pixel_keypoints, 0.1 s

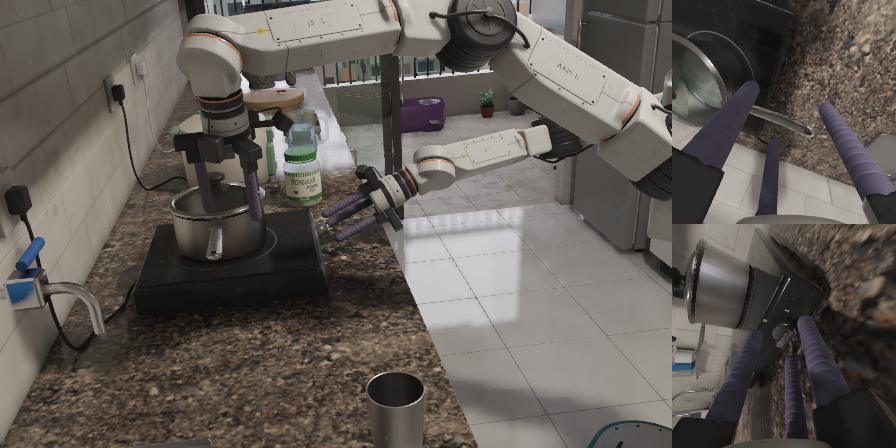R -7 2 1394, -87 49 -6, -13 -11 99, 50. L -152 -34 1058, 7 83 56, 61 41 -68, 80. Camera 595, -7 -92 -39

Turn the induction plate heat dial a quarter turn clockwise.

R559446500512490497507485503 L391364500
